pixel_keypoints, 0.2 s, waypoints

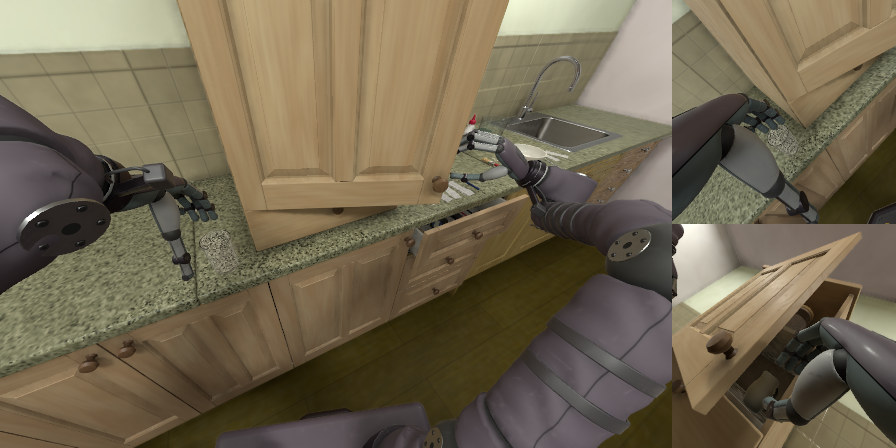R 297 -148 601, -82 -2 57, -39 -71 -58, 47, tips 15 11 139, 21 73 141, 4 73 140, -13 74 136, -27 76 121. L -230 28 405, 13 72 69, 13 67 -73, 114, tips 15 24 137, 21 -109 141, 4 -109 140, -13 -110 136, -28 -111 118. Camera 1423, 0 -76 -65

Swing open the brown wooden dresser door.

R659403546606438520601401519t500499500i500500500m500500500l500501500 L317434499
